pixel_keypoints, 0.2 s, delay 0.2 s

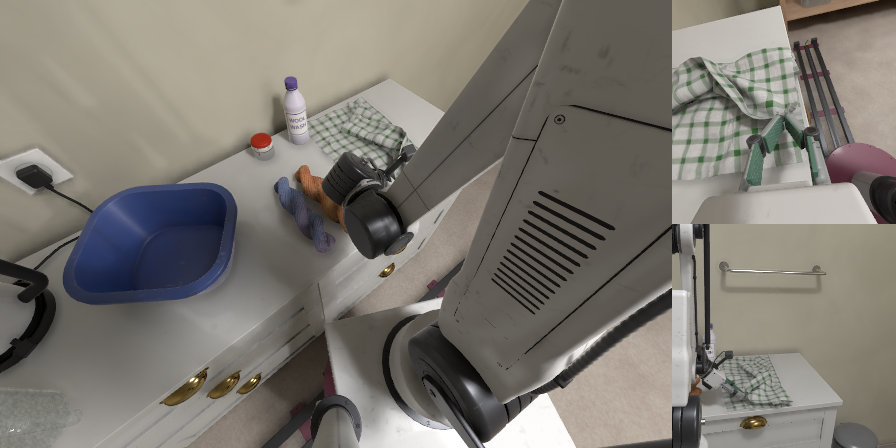R 170 -86 659, 59 -3 80, 60 68 -41, 2. Camera 1386, 0 -52 -86

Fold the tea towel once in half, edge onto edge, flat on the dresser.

R542445497557442505569460491
